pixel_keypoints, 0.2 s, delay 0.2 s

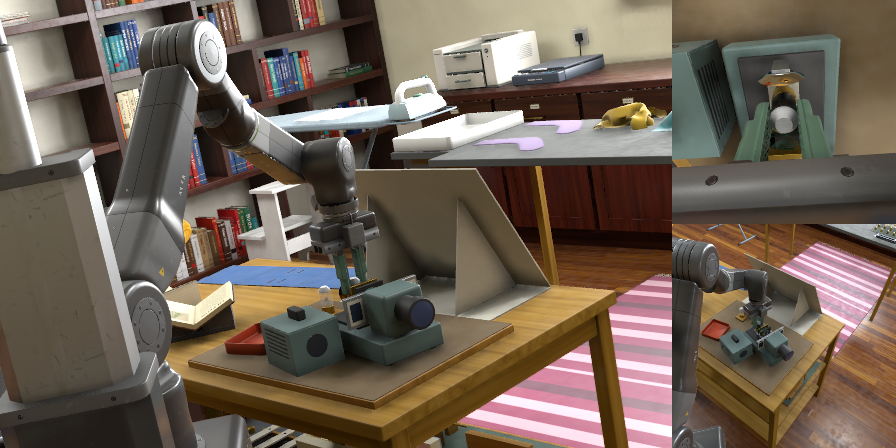R 32 106 1878, 19 96 21, 85 -27 45, 22. Base. Camera 623, -19 -96 -21

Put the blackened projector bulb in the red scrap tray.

R503484499507586500525578498 B500500500
